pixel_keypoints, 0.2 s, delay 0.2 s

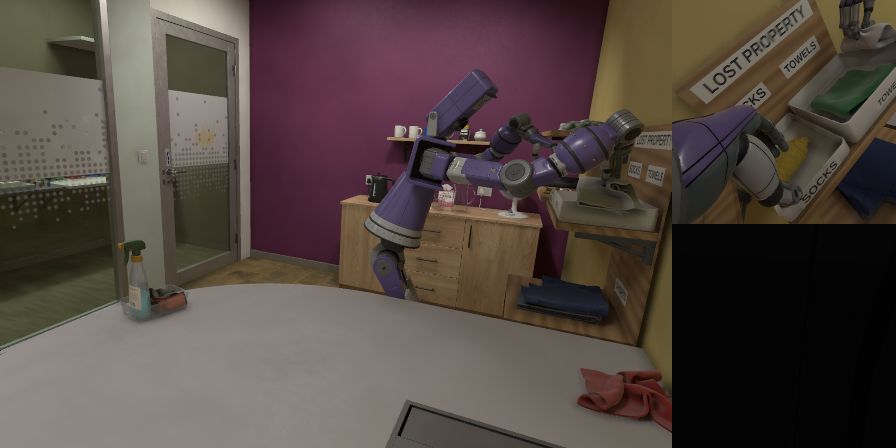R 844 -132 1265, 17 91 38, 42 -42 81, 1, tips 23 43 123, 18 62 126, 4 56 124, -13 52 122. L 867 -242 1675, 9 99 10, -71 -1 70, 47, tips 15 -16 124, 21 -78 125, 4 -78 125, -12 -78 121. Base. Camera 617, 4 -97 -22

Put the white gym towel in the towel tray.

R767386540765442538764440532t497533480i502473488m501491495r500500500 L707367500t500500500i500500500m500500500r500499500 B500500500
